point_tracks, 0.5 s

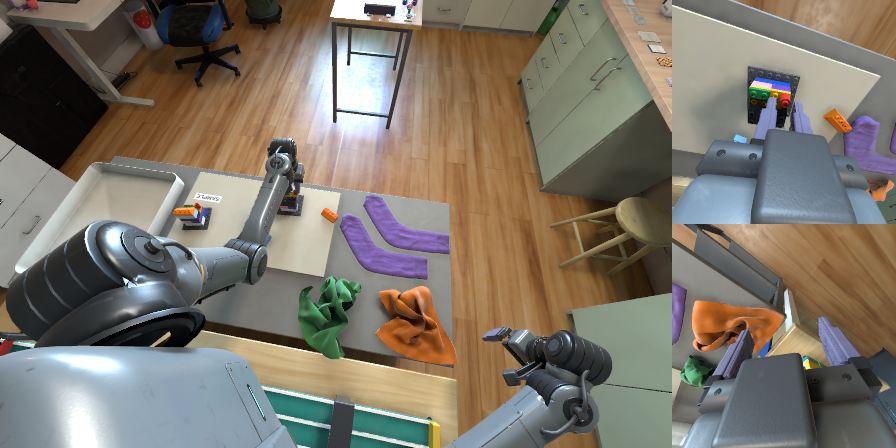R 423 326 638, 0 44 90, 60 72 -35, 94. L -159 -134 966, 0 44 90, 100 7 -4, 23. Base. Head 53 64. Camera 910, 0 -44 -90
0: (539.2, 354.8, 0.530)
1: (486.3, 333.8, 0.658)
2: (524.3, 375.1, 0.618)
10: (287.4, 167.4, 0.858)
11: (298.4, 187.9, 0.965)
12: (287.1, 187.1, 0.966)
base: (0.000, 0.000, 0.000)
head: (0.933, 1.114)

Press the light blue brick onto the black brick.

0: (539.1, 354.9, 0.530)
1: (486.2, 333.8, 0.658)
2: (524.3, 375.2, 0.617)
10: (275.7, 178.6, 0.828)
11: (293.8, 195.7, 0.940)
12: (271.2, 200.7, 0.931)
